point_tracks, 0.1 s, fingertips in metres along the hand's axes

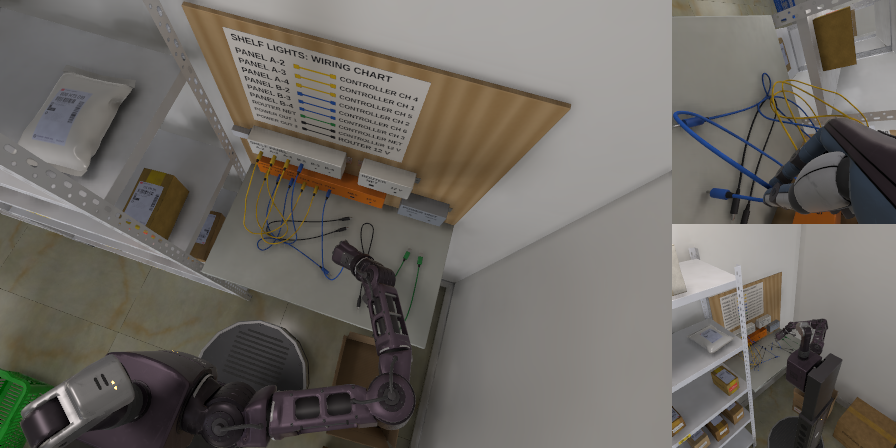R 30 81 1020, 14 -20 97, -96 -28 9, 0, tips 14 34 106, 15 45 106, 5 38 53, -8 36 47, -18 35 43. Base. Camera 1977, 1 -33 -94
0: (340.0, 264.0, 0.904)
1: (348.8, 252.0, 1.020)
2: (342.1, 250.0, 1.021)
3 thumb: (0.014, 0.034, 0.106)
4 index: (0.015, 0.045, 0.106)
5 middle: (0.005, 0.038, 0.053)
6 ring: (-0.008, 0.036, 0.047)
7 little: (-0.018, 0.035, 0.043)
base: (0.000, 0.000, 0.000)

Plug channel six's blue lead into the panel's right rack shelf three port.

0: (336.5, 274.0, 0.921)
1: (345.5, 261.0, 1.036)
2: (338.9, 259.0, 1.038)
3 thumb: (0.014, 0.048, 0.101)
4 index: (0.016, 0.030, 0.100)
6 ring: (-0.009, 0.036, 0.047)
